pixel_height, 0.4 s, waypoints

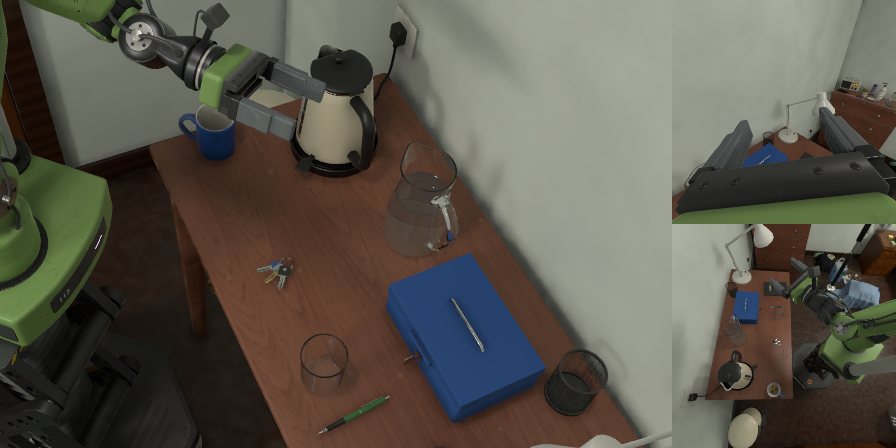R 18 858 769, 91 7 -40, -37 -28 -89, 94. Camera 1409, 6 82 57, 100 -7 0

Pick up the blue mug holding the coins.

R305066490499475506500
